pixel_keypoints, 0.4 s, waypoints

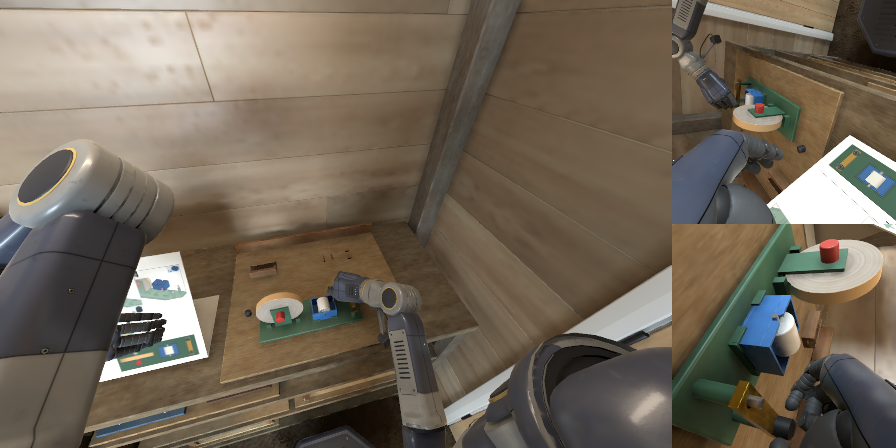R 35 193 689, 6 7 100, -100 2 6, 15, tips 17 26 106, 17 68 108, 7 43 74, -10 40 66, -21 39 60. L -421 219 445, -20 18 96, -97 -18 -16, 96, tips 15 12 123, 21 -106 124, 4 -106 125, -13 -107 122, -28 -104 102. Base. Camera 1514, 0 -75 -66

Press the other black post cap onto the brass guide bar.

R503584418513576431498575433t500499500i500500500m500500500r500500500l500500500 L231697500 B500500500
